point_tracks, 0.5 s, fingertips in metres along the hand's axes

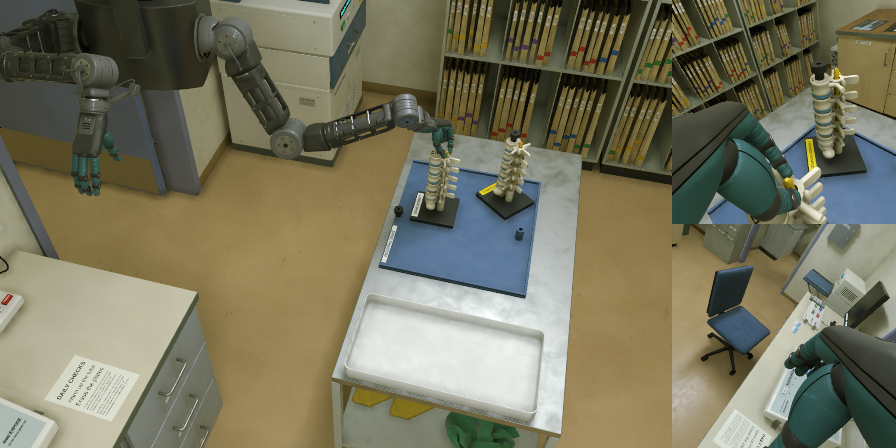R -513 -113 1523, 4 71 70, -21 69 -69, 96, tips 15 -12 123, 21 106 124, 4 106 125, -13 107 122. L 329 -216 2042, 30 79 53, -64 58 -50, 5, tips 15 -32 124, 17 -60 126, 7 -45 63, -10 -43 56. Base. Camera 1604, -2 -69 -72
0: (88.6, 128.7, 1.439)
1: (115.7, 156.0, 1.563)
2: (92.7, 189.5, 1.483)
3 thumb: (0.015, -0.012, 0.123)
4 index: (0.021, 0.106, 0.124)
5 middle: (0.004, 0.106, 0.125)
6 ring: (-0.013, 0.107, 0.122)
10: (436.3, 115.3, 1.979)
11: (443.0, 152.8, 2.036)
12: (447.7, 148.3, 2.048)
13 thumb: (0.015, -0.032, 0.124)
14 index: (0.017, -0.060, 0.126)
15 middle: (0.007, -0.045, 0.063)
16 ring: (-0.010, -0.043, 0.056)
base: (0.000, 0.000, 0.000)

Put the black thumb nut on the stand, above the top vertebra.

10: (436.5, 113.1, 1.973)
11: (443.0, 151.0, 2.029)
12: (448.3, 146.0, 2.043)
13 thumb: (0.015, -0.030, 0.124)
14 index: (0.016, -0.063, 0.125)
15 middle: (0.006, -0.043, 0.073)
16 ring: (-0.010, -0.041, 0.065)
